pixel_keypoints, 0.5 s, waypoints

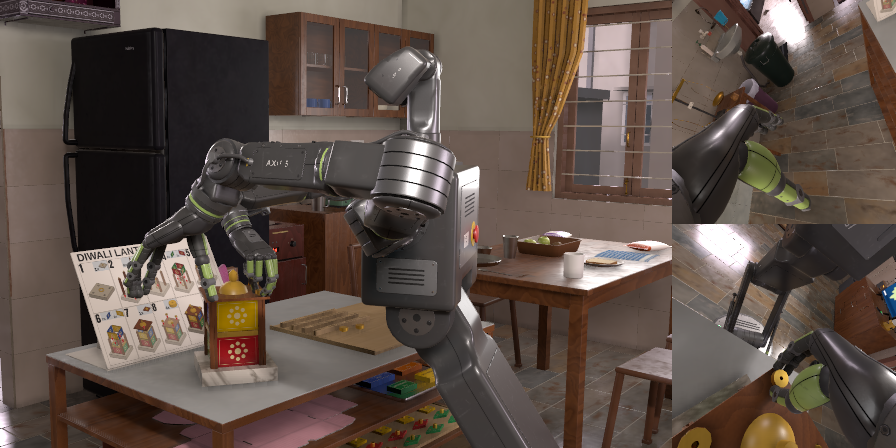R -170 147 1749, -1 99 13, 72 10 -68, 19, tips 15 28 125, 24 62 126, 7 63 126, -10 40 66, -21 39 60. L -242 102 1173, -1 99 13, 95 5 -31, 96, tips 15 12 123, 21 -106 124, 4 -106 125, -13 -107 122, -28 -104 102. Base. Camera 574, 1 -99 -12

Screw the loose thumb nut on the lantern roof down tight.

R424517501427594499423597503t502516495i498493497m499493496r500500495l501502495 L340482500375603500308593500 B500500500
